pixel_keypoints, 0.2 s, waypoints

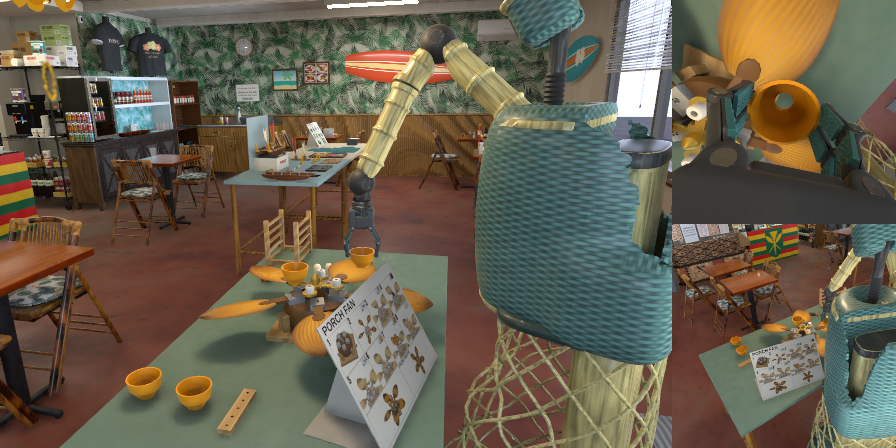R 85 90 1591, 2 96 28, 100 0 -8, 81. Base. Camera 1491, -2 -96 -27

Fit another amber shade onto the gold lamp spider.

R501483442487538442516538444 B500500500
